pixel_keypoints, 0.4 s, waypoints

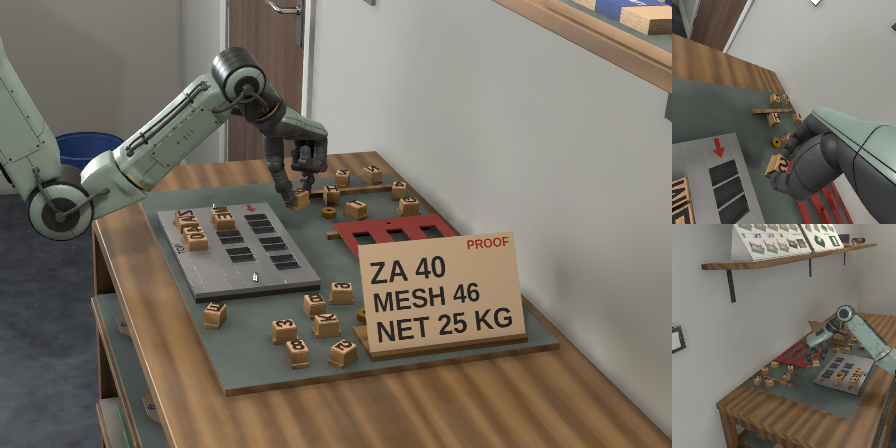R -65 -58 1904, 11 93 34, 60 -34 72, 13, tips 20 34 148, 21 78 150, 8 54 76, -14 51 67. Base. Camera 819, 5 -91 -41

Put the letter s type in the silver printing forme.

R405352479405459479416456471t501507498i501492498m500500500r500500500 B500500500
